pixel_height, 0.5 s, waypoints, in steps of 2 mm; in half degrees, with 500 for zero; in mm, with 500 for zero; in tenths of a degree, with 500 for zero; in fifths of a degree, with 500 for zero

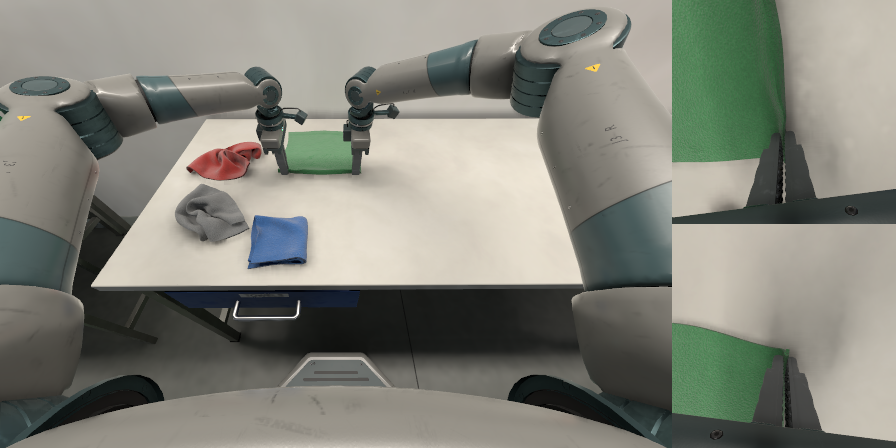R 65 475 596, 0 99 11, 0 11 -99, 4. L -170 475 598, 0 99 11, 0 11 -99, 4. Base. Head 0 52. Camera 1290, 0 79 61, 100 0 0

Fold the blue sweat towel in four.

R358167415500500500496 L285167415500499500496 B500500500
